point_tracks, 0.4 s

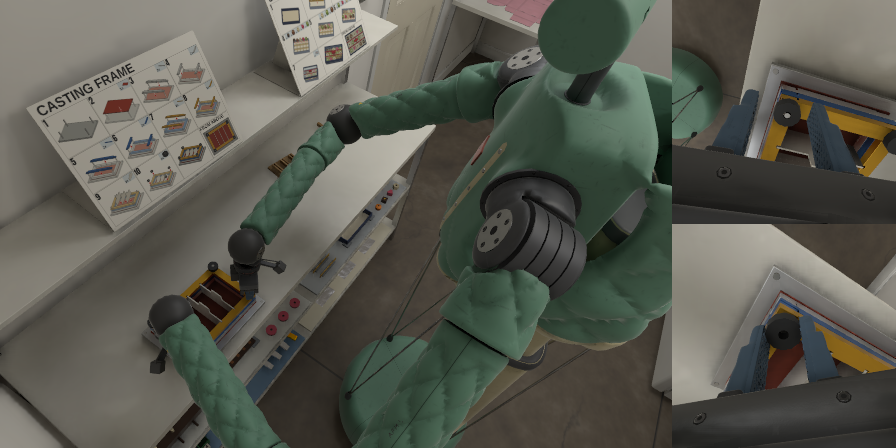R -242 184 1264, -11 62 78, 17 78 -60, 28. L -363 320 1101, -11 62 78, -86 -45 24, 45. Base. Camera 2027, 12 -62 -78
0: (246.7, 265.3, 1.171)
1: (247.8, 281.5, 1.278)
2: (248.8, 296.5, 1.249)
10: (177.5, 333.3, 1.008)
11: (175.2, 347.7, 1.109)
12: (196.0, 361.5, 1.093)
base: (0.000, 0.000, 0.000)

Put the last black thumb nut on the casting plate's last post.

0: (246.8, 266.7, 1.176)
1: (252.8, 284.2, 1.282)
2: (243.9, 296.0, 1.256)
10: (177.5, 333.3, 1.008)
11: (175.1, 347.7, 1.109)
12: (196.0, 361.5, 1.093)
